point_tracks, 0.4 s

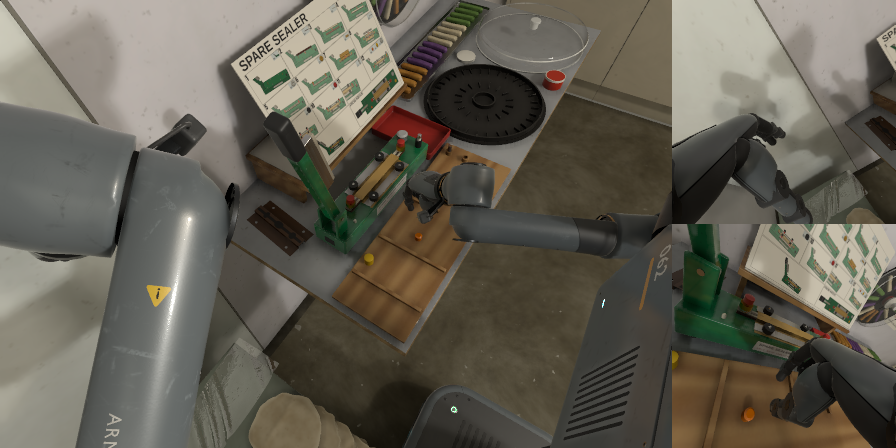R 187 -30 903, 7 55 83, -43 -73 53, 14, tips 16 25 123, 25 67 125, 6 44 75, -13 40 66. L -220 30 419, 7 55 83, 85 41 -34, 96, tips 17 13 122, 29 -106 123, 6 -107 125, -18 -107 121. Base. Camera 1660, -7 -55 -83
0: (424.0, 175.0, 0.803)
1: (422.1, 215.2, 0.894)
2: (414.0, 204.5, 0.912)
3: (0.016, 0.025, 0.123)
4: (0.025, 0.067, 0.125)
5: (0.006, 0.044, 0.075)
6: (-0.013, 0.040, 0.066)
10: (48.7, 177.2, 0.319)
11: (163.6, 276.8, 0.399)
12: (89.5, 228.7, 0.439)
13: (0.017, 0.013, 0.122)
14: (0.029, -0.106, 0.123)
15: (0.006, -0.107, 0.125)
16: (-0.018, -0.107, 0.121)
base: (0.000, 0.000, 0.000)

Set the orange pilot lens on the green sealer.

0: (426.0, 194.0, 0.802)
1: (424.1, 232.5, 0.892)
2: (416.3, 221.5, 0.910)
10: (49.1, 177.1, 0.319)
11: (163.8, 276.6, 0.399)
12: (89.7, 228.5, 0.439)
